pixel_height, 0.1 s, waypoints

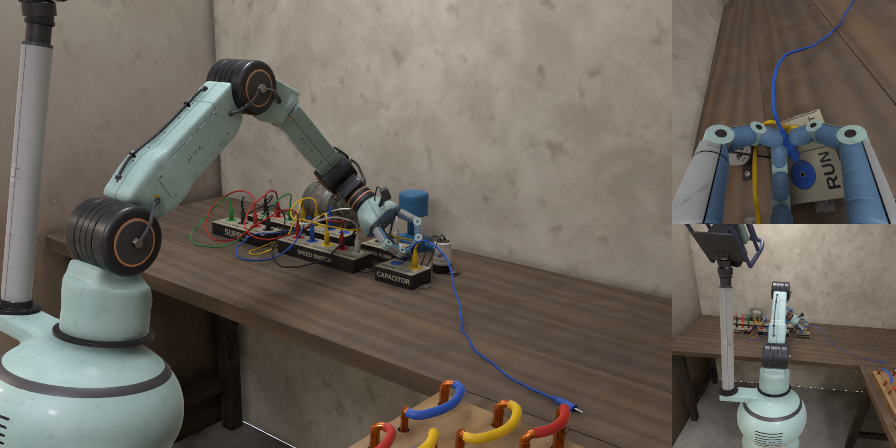R 161 497 1573, 65 59 -47, -72 68 -14, 6, tips 0 -10 130, 11 8 132, -10 0 130. Base. Camera 560, 0 26 96, 100 1 0

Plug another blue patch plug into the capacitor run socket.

R413252063500501500494t500505496i488492491m511499493 B500500500
